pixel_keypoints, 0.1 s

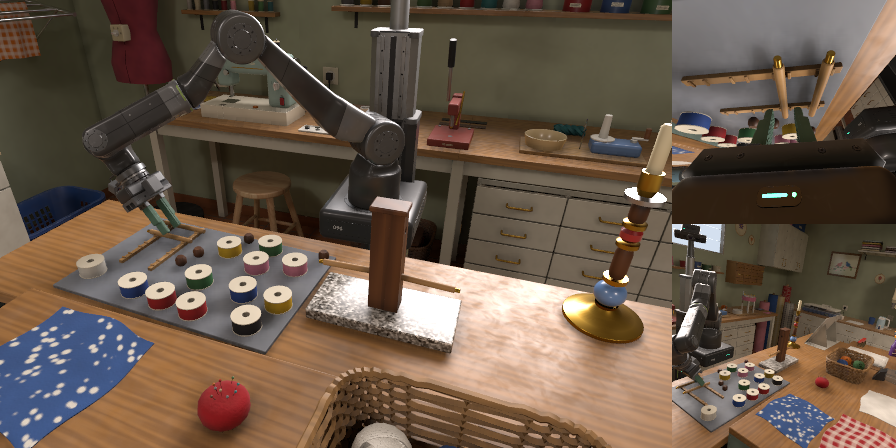R -390 3 1071, 53 82 20, 38 -44 81, 28. Base. Camera 570, 0 -88 -48

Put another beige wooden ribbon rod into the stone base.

R304448509
